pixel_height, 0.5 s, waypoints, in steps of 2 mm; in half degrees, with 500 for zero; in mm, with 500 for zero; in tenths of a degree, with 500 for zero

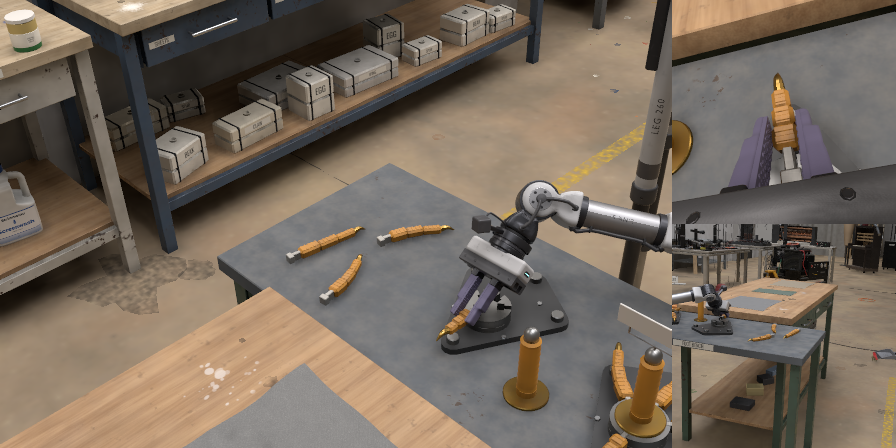R 159 958 1072, -59 61 -53, -67 0 74, 21. Base. Camera 1875, -3 58 81, 100 6 0

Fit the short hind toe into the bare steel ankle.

R464317453500500500479 B500500500
